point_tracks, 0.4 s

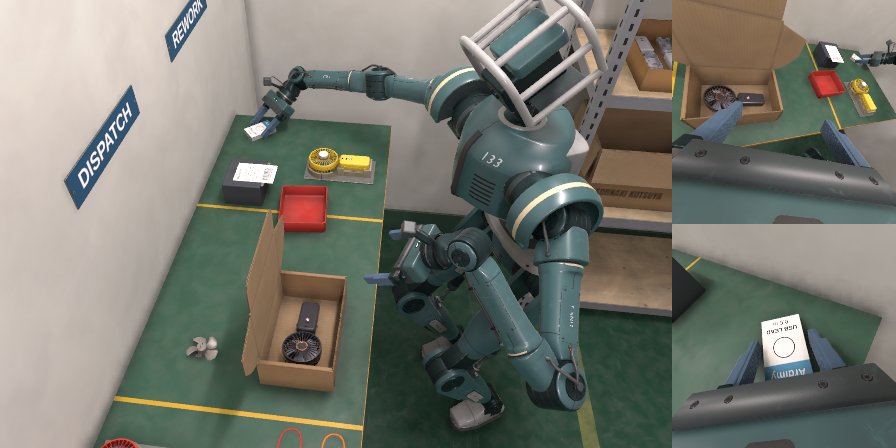R -251 -316 1835, -65 75 14, -56 -60 57, 65. L 97 66 1135, -66 10 74, 47 -71 52, 110. Base. Camera 1120, 0 -69 -72
0: (281.9, 98.6, 1.818)
1: (265.1, 133.6, 1.810)
2: (252.5, 120.6, 1.859)
10: (429.3, 251.4, 1.046)
11: (396.0, 232.2, 1.169)
12: (368.8, 279.8, 1.102)
base: (0.000, 0.000, 0.000)

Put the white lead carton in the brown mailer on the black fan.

0: (281.9, 98.6, 1.818)
1: (264.6, 133.1, 1.812)
2: (252.9, 121.1, 1.857)
10: (429.3, 251.2, 1.047)
11: (396.0, 232.1, 1.169)
12: (368.8, 279.6, 1.102)
